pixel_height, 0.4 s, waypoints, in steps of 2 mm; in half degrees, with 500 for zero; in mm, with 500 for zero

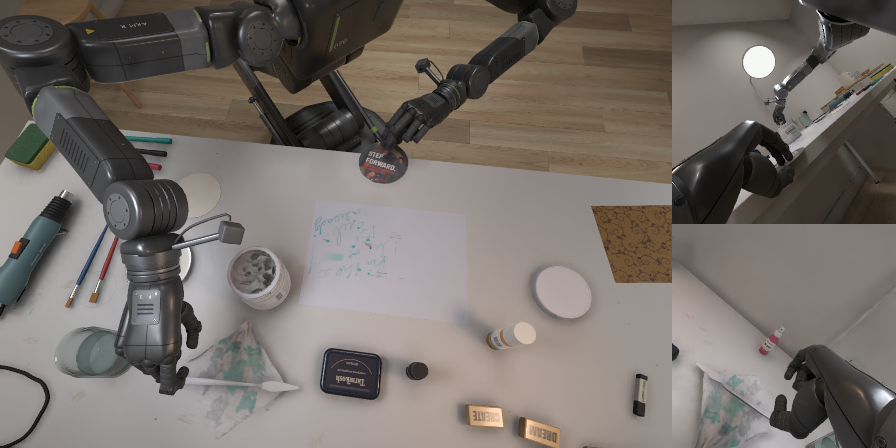R -227 518 24, 1 94 -35, 0 -35 -94, 13, tips 17 27 107, 17 67 108, 6 44 74, -10 40 66, -21 39 59. L 91 627 464, -59 61 -53, 46 79 41, 7, tips 16 -37 122, 23 -59 124, 6 -60 124, -10 -40 65, -21 -39 59. Camera 1381, -4 91 40, 100 4 0

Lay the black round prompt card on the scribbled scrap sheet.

R188360432500501500501t500500500i500500500m500500500r500500500l500501500 L386143379491498510511t499507501i500495501m500496501r500500501l500500501
